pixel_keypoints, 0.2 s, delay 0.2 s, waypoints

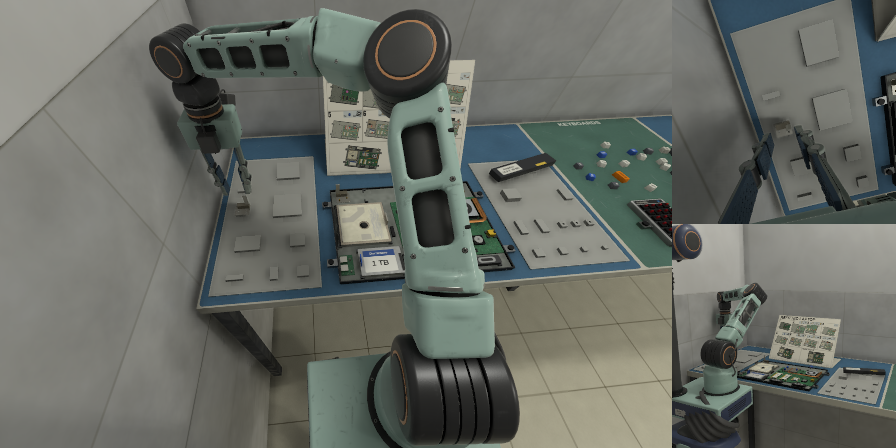R -238 -92 650, 1 62 78, 100 -7 5, 39. Base. Head -6 52. Camera 1399, 0 -62 -79

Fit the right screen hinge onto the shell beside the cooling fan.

R383380511388444509413442510 B500501500 E502498
